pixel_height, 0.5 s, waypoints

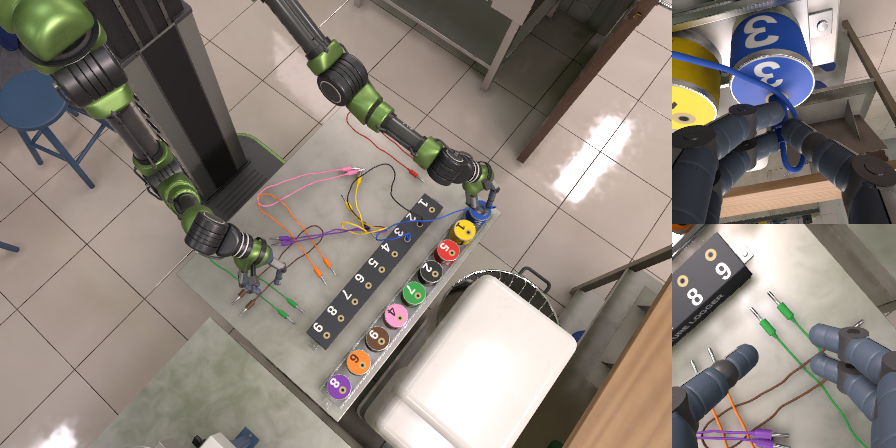R -167 1184 261, 17 91 -38, -96 8 -26, 35, tips 0 -27 146, 12 26 146, -12 26 146. L 436 1265 504, 42 84 -34, 81 -17 57, 0, tips 0 7 145, 12 -9 147, -12 -8 147. Base. Camera 1369, 1 94 33, 100 -1 0

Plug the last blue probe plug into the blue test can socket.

R266283184500500500500t500500500i500501500m500500500 L486205108500500501500t500494498i500505498m500505498 B500500500
